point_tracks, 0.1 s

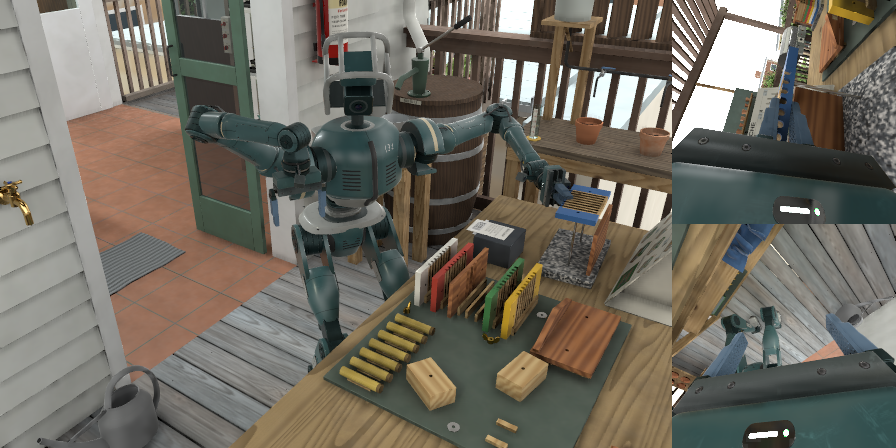R -92 -20 1515, 3 88 47, -93 20 -31, 110. L 635 -65 1652, 10 47 -88, 3 88 47, 15. Base. Camera 920, -3 -88 -47
0: (295.6, 171.1, 1.458)
1: (322.6, 210.1, 1.535)
2: (273.6, 220.1, 1.495)
10: (548.1, 181.6, 1.758)
11: (565.4, 205.0, 1.660)
12: (567.2, 193.6, 1.644)
base: (0.000, 0.000, 0.000)

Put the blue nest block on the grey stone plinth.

0: (295.6, 171.1, 1.458)
1: (322.5, 210.1, 1.535)
2: (273.5, 220.1, 1.495)
10: (547.9, 183.2, 1.760)
11: (565.5, 204.2, 1.659)
12: (566.5, 197.7, 1.650)
